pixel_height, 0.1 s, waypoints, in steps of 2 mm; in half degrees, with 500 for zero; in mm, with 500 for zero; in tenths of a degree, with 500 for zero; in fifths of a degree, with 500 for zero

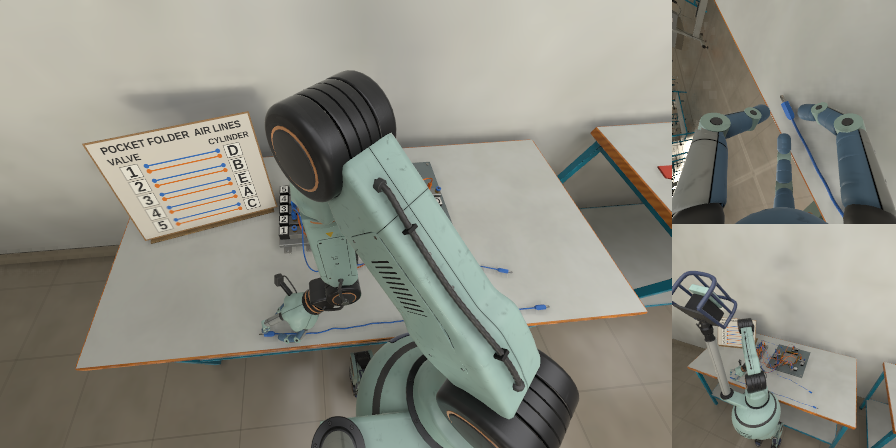R -155 707 103, -66 71 -25, 66 71 25, 38, tips 0 -27 146, 23 13 147, -23 14 147. Base. Head -5 60. Camera 1551, 0 87 50, 100 0 0

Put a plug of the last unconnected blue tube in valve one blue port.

R270331413500499499501t500500500i500500500m500500500 B500500500 E498499
